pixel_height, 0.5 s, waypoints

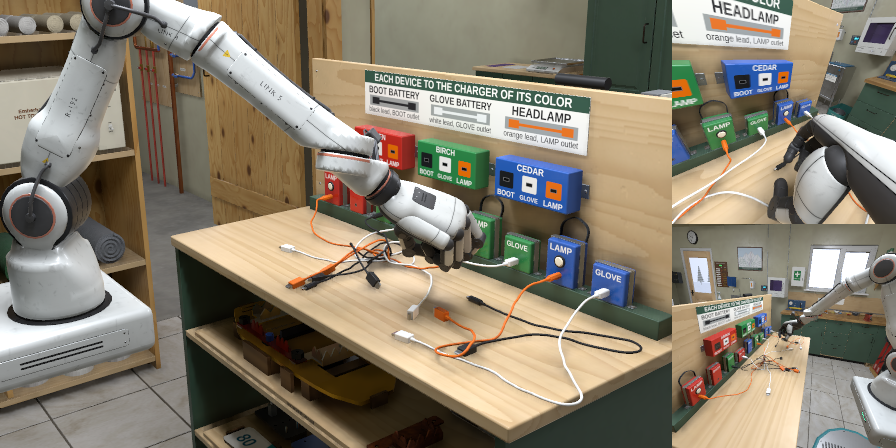R 178 483 1326, 14 89 44, 96 -1 -29, 16, tips 24 40 154, 25 93 157, 9 61 105, -14 57 93, -30 55 84. Base. Camera 570, -1 30 95, 100 2 0

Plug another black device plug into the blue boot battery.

R482280074499476502499t500500500i500500500m500500500r500500500l501500500
